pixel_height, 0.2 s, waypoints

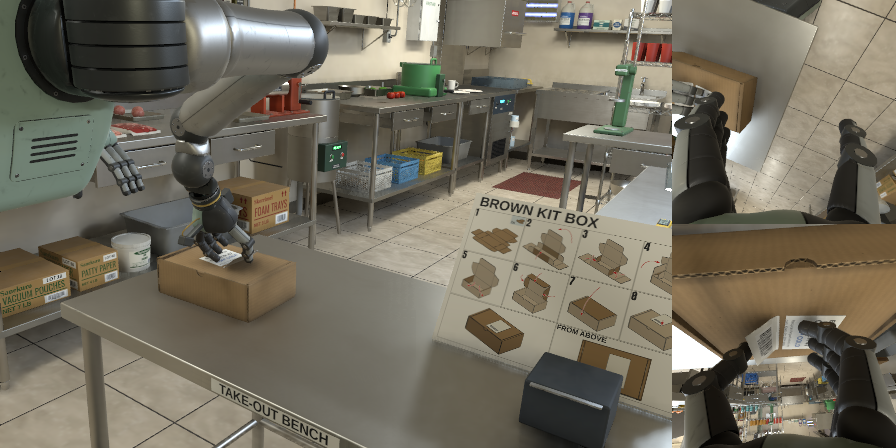R -201 442 1198, 22 87 45, -87 -3 49, 63, tips 0 -44 143, 23 24 144, 0 36 147, -23 36 146. L -478 331 1249, 20 98 -7, -92 21 34, 126, tips 0 76 145, 23 -74 147, 0 -74 147, -23 -74 147. Base. Camera 546, 1 30 96, 100 -5 0

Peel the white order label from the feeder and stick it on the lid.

R233254099499500500520t500485498i500525502m500506500r500506500 L104188216500500500500t500499501m500500500 B500500500
